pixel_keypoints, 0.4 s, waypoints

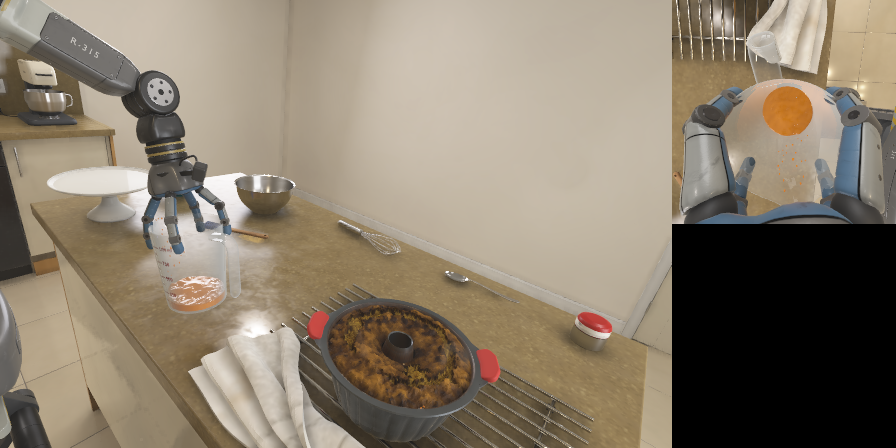R -251 19 608, 16 95 26, -98 18 -5, 113, tips 0 -61 124, 62 0 124, 0 65 124, -61 0 124. Camera 1384, 10 -91 -39

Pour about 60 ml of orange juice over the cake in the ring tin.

R307421573355512577290522576t498531500i466486500m487478503r549487492
